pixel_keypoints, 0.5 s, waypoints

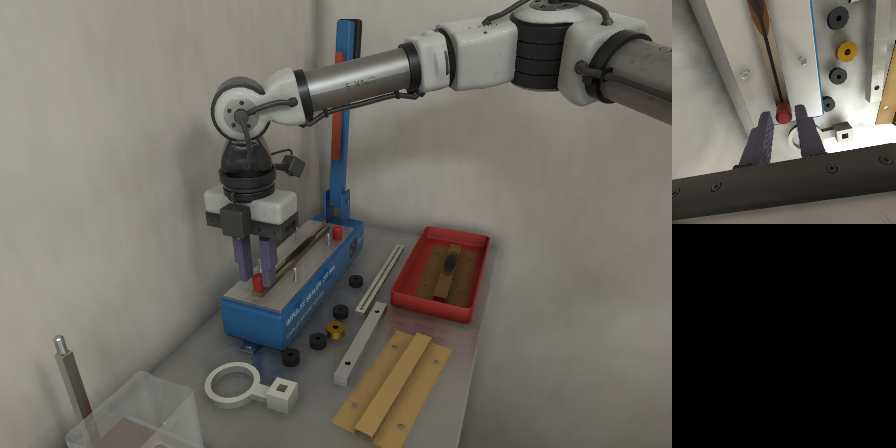R -108 68 612, 1 90 43, 92 16 -35, 26. Base. Camera 428, 0 -90 -43

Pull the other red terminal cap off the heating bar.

R414456506413573499431579509 B500500500
